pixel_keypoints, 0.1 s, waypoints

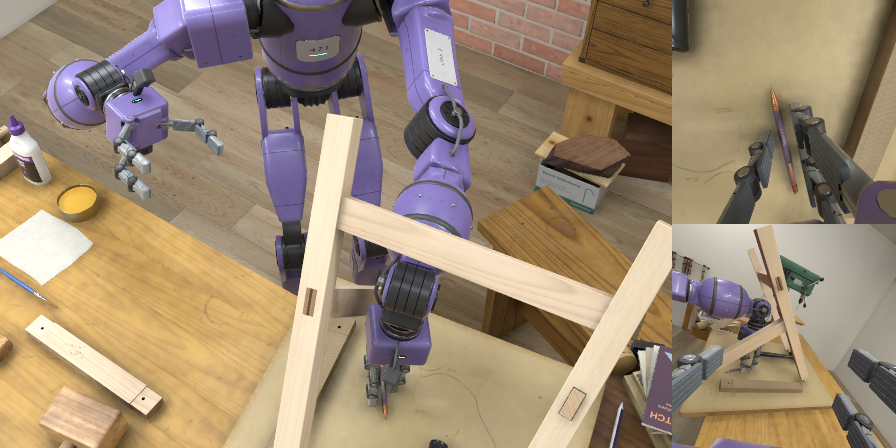R -237 -92 1367, 67 59 -46, -73 40 -56, 128. L 78 256 1412, -11 66 75, -99 -4 -11, 26. Camera 1281, -5 -65 -76

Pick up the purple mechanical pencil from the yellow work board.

R307353500 L559673502537734502556735501
